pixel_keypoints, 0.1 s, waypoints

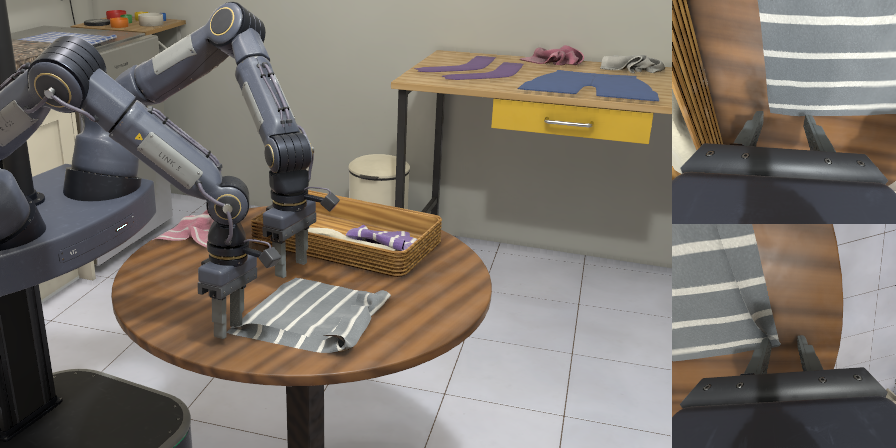R -184 173 1413, -4 95 31, -45 26 -85, 38. L -86 77 1588, 0 92 39, -54 33 -78, 58. Camera 731, 0 -92 -39

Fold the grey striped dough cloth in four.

R390557496401641500382663500 L453483501444580501466557502
